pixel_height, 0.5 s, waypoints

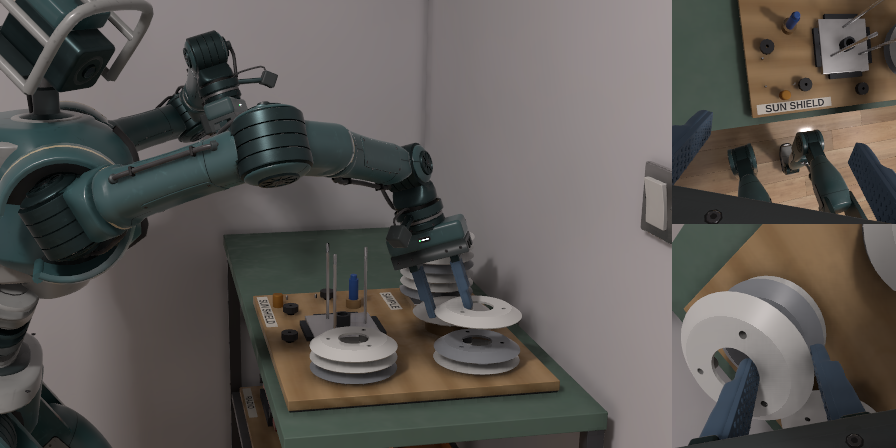R 164 482 1391, 32 95 -8, -92 33 23, 43. L -145 342 1670, 34 92 -21, -15 -17 -97, 110. Base. Camera 582, 0 25 97, 100 0 0

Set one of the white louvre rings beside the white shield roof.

R457280188500513500485 L247169240 B500500500
